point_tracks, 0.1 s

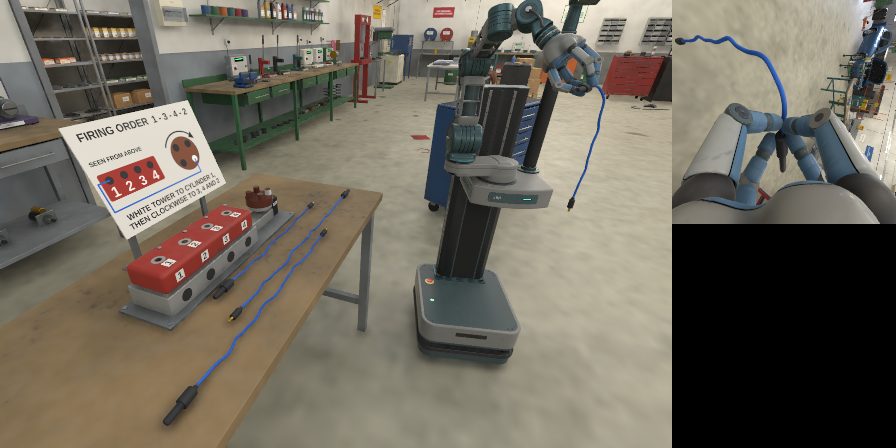R 674 -371 904, 47 85 -25, -32 -10 -94, 11, tips 0 -16 153, 8 0 153, 0 14 153, -24 0 157. Base. Camera 617, 0 -87 -49
0: (559.7, 51.1, 0.933)
1: (586.1, 86.5, 0.918)
2: (590.6, 80.8, 0.889)
3: (0.000, -0.016, 0.153)
4: (0.008, 0.000, 0.153)
5: (0.000, 0.014, 0.153)
6: (-0.024, 0.000, 0.157)
base: (0.000, 0.000, 0.000)

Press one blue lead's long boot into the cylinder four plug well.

0: (559.5, 51.1, 0.934)
1: (586.7, 85.5, 0.914)
2: (589.6, 81.8, 0.895)
3: (0.000, 0.004, 0.142)
4: (-0.017, 0.000, 0.132)
5: (0.000, -0.016, 0.132)
6: (0.016, 0.000, 0.129)
base: (0.016, 0.000, -0.023)
